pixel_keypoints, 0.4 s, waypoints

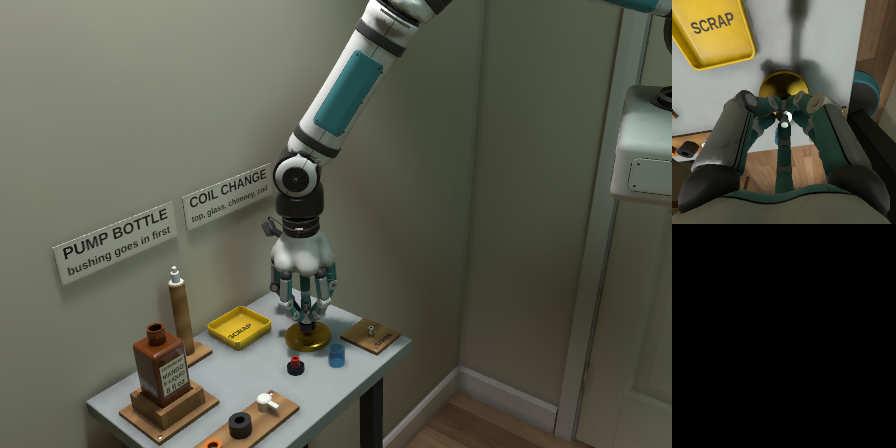R -52 144 1055, 3 90 43, 96 9 -25, 21, tips 0 -17 146, 17 -5 147, 12 14 148, -11 16 145, -18 -6 145. Camera 641, -3 -90 -43

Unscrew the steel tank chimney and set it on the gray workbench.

R466531500460617509478632491t500497500i502499499m501502499r498501500l498499500
